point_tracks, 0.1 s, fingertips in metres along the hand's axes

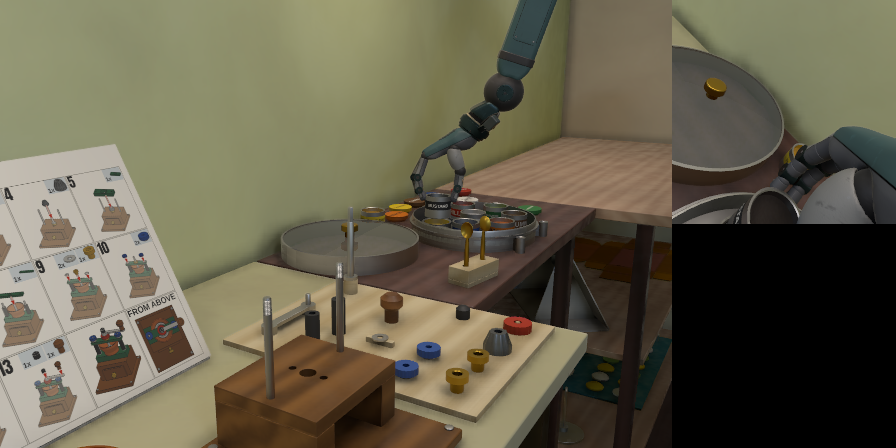R 206 -59 1372, -4 99 13, -94 -8 33, 44, tips 15 17 124, 24 75 125, 6 76 125. Base. Camera 1250, -1 -97 -26
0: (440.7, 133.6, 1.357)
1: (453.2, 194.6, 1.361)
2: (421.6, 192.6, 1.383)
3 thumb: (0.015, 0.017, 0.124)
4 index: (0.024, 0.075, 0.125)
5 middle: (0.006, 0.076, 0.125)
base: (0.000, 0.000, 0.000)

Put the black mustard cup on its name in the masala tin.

0: (440.5, 134.5, 1.358)
1: (449.4, 195.2, 1.365)
2: (425.0, 193.7, 1.381)
3 thumb: (0.016, 0.039, 0.120)
4 index: (0.023, 0.064, 0.123)
5 middle: (0.006, 0.065, 0.122)
